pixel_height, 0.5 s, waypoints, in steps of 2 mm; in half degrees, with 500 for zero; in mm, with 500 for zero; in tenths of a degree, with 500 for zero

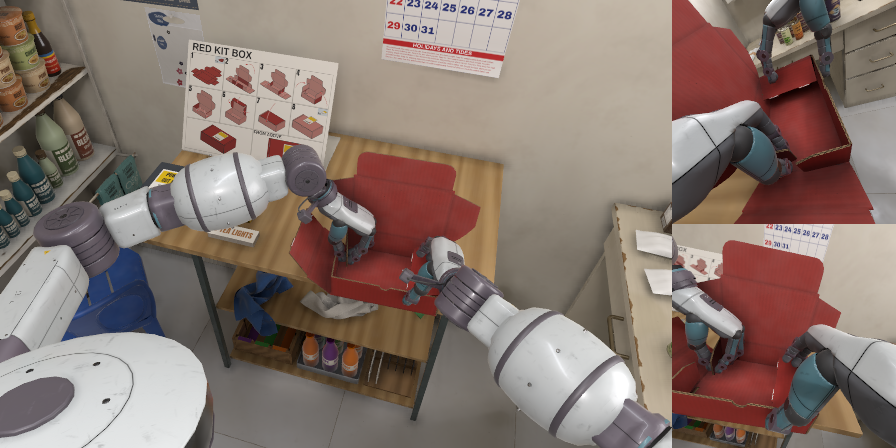R 186 825 646, -29 90 32, 39 -19 90, 94, tips 21 0 153, 30 113 155, 7 115 154. L 45 879 742, -8 99 -7, -99 -8 -7, 0, tips 21 -45 153, 30 -61 153, 6 -64 152. Base. Camera 1720, 1 72 69, 100 -2 0

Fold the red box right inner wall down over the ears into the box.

R423278443487470500501t501500500i500502500m499500500 L347260410497500502500t502485495i499508497m500502499 B500500500
